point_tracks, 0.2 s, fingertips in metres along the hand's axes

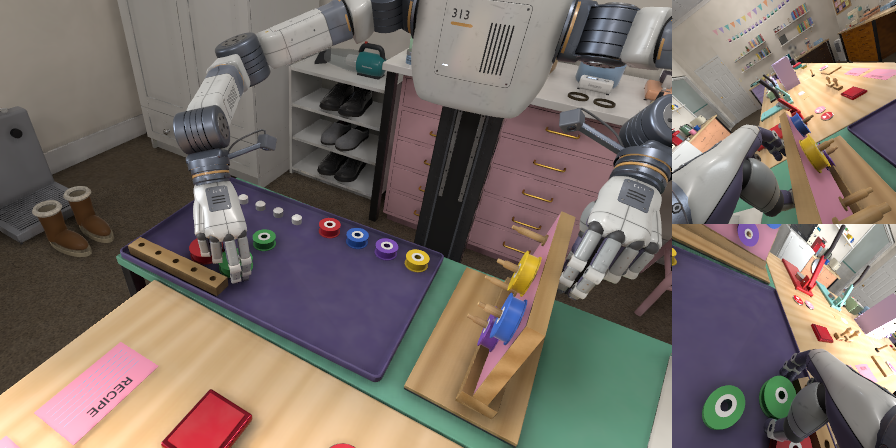R -173 61 753, -5 80 60, 37 58 -73, 64, tips 15 7 125, 24 86 126, 6 87 125, -10 40 66, -22 39 60. L 296 67 555, -31 85 42, 43 -27 86, 46, tips 15 -16 124, 23 -77 125, 7 -77 125, -10 -40 66, -21 -39 59. Base. Camera 535, 6 -79 -60
0: (227.5, 201.0, 0.681)
1: (229.4, 243.7, 0.784)
2: (239.1, 274.9, 0.722)
3 thumb: (0.015, 0.007, 0.125)
4 index: (0.024, 0.086, 0.126)
5 middle: (0.006, 0.087, 0.125)
6 ring: (-0.010, 0.040, 0.066)
7 little: (-0.022, 0.039, 0.060)
10: (624.6, 192.5, 0.505)
11: (568.2, 267.0, 0.584)
12: (569.6, 286.3, 0.527)
13 thumb: (0.015, -0.016, 0.124)
14 index: (0.023, -0.077, 0.125)
15 middle: (0.007, -0.077, 0.125)
16 ring: (-0.010, -0.040, 0.066)
17 little: (-0.021, -0.039, 0.059)
base: (0.000, 0.000, 0.000)

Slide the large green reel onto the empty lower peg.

0: (227.4, 200.9, 0.681)
1: (229.6, 244.4, 0.782)
2: (238.7, 273.9, 0.724)
3 thumb: (0.015, 0.011, 0.125)
4 index: (0.024, 0.082, 0.126)
5 middle: (0.006, 0.082, 0.125)
7 little: (-0.021, 0.039, 0.060)
10: (624.1, 192.3, 0.505)
11: (567.9, 266.8, 0.584)
12: (569.3, 286.1, 0.527)
13 thumb: (0.015, -0.015, 0.125)
